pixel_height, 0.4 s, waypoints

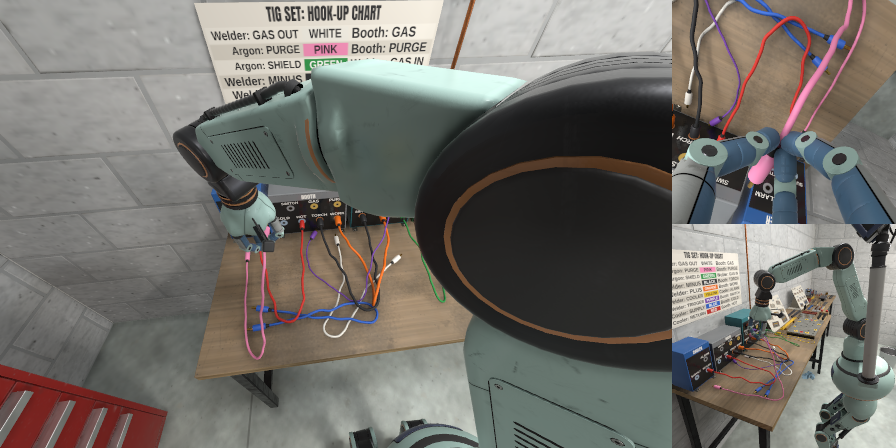R -161 408 337, -2 99 16, -100 0 -8, 1, tips 0 -13 147, 4 4 148, -6 5 144. Base. Head -8 46. Camera 685, 0 72 69, 100 0 0

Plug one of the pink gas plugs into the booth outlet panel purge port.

R300231312501494500509t500519490i475484480m515490490 B500500500 E502500
